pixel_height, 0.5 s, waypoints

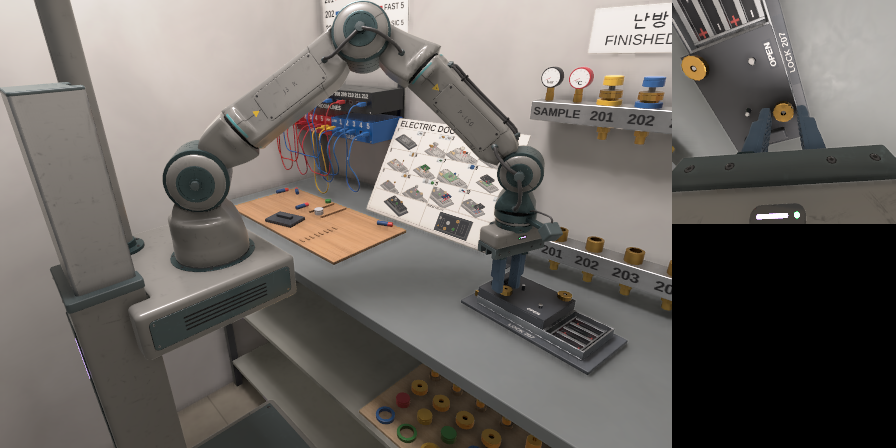R 304 436 688, 0 100 0, -93 0 -36, 29. Base. Camera 511, -2 40 92, 100 5 0

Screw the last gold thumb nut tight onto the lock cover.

R506282076501373500500 B500500500
